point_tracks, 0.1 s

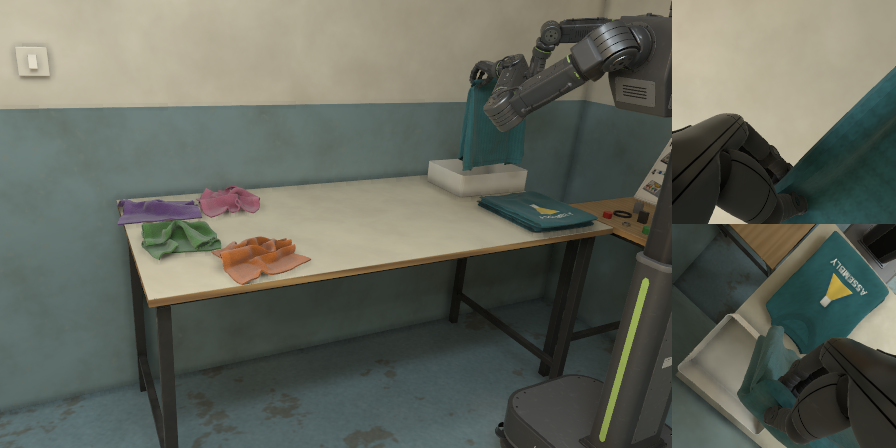R 700 -531 2073, -41 21 89, 21 97 -13, 4, tips 14 32 104, 18 48 105, 3 48 104, -11 45 102, -24 45 92. L 500 -504 1971, -34 47 82, 31 87 -37, 3, tips 12 -23 104, 17 -39 104, 2 -39 106, -10 -39 103, -23 -39 92. Base. Camera 658, 6 -93 -36
0: (547.5, 65.2, 1.966)
1: (522.6, 77.1, 2.074)
2: (524.2, 83.0, 2.071)
3: (0.014, 0.032, 0.104)
4: (0.018, 0.048, 0.105)
5: (0.003, 0.048, 0.104)
6: (-0.011, 0.045, 0.102)
7: (-0.024, 0.045, 0.092)
10: (496.2, 56.3, 1.873)
11: (477.9, 83.0, 1.966)
12: (475.2, 77.9, 1.975)
13: (0.012, -0.023, 0.104)
14: (0.017, -0.039, 0.104)
15: (0.002, -0.039, 0.106)
16: (-0.010, -0.039, 0.103)
17: (-0.023, -0.039, 0.092)
base: (0.000, 0.000, 0.000)

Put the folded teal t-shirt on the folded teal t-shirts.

0: (547.4, 65.1, 1.965)
1: (522.6, 77.3, 2.073)
2: (524.0, 82.5, 2.071)
3: (0.016, 0.055, 0.093)
4: (0.017, 0.035, 0.099)
5: (0.004, 0.043, 0.102)
6: (-0.010, 0.043, 0.101)
7: (-0.023, 0.045, 0.092)
10: (496.0, 56.3, 1.872)
11: (477.5, 82.6, 1.966)
12: (475.2, 78.2, 1.973)
13: (0.016, -0.050, 0.094)
14: (0.016, -0.025, 0.097)
15: (0.004, -0.032, 0.101)
16: (-0.010, -0.039, 0.102)
base: (0.001, -0.036, 0.002)
